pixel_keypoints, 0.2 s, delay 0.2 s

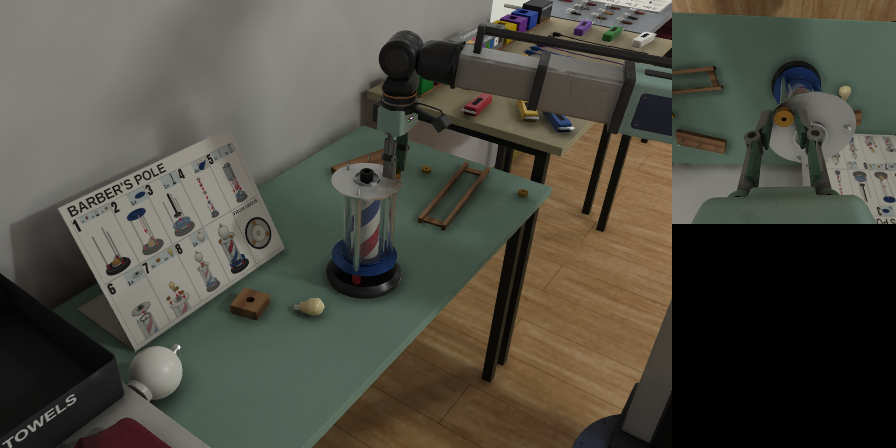R 116 -113 1285, 0 83 56, -55 47 -69, 31. Base. Camera 893, 0 -83 -56

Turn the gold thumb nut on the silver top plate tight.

R561330500564410493551417507 B500500500
